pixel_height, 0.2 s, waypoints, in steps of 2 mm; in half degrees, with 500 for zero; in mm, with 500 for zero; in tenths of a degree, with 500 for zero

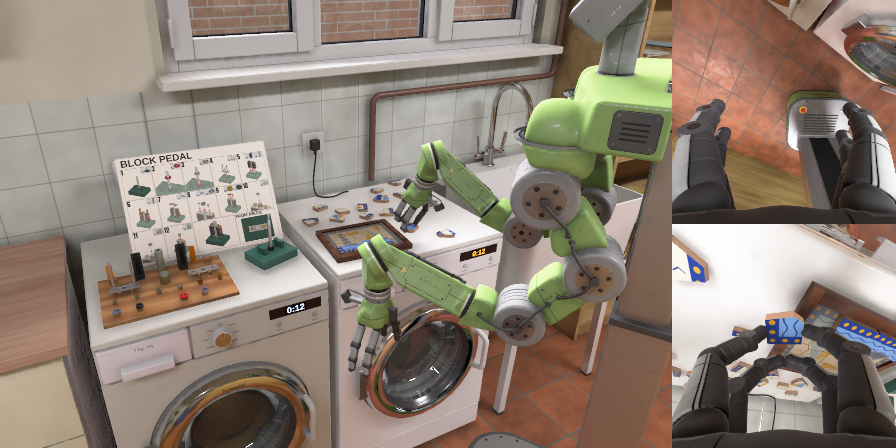R 211 691 1450, -23 93 28, -70 4 -72, 35, tips 18 -24 147, 18 27 147, -18 8 142, -18 -7 141. L 84 792 966, 0 100 0, 55 0 83, 126, tips 18 74 147, 18 -74 147, -18 -74 147, -18 74 147. Base. Camera 1603, 0 43 90, 100 1 0

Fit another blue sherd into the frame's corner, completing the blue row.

R403221456500544499485t500516495i500476492m500499499r500501499 L375349405500500500500 B500500500
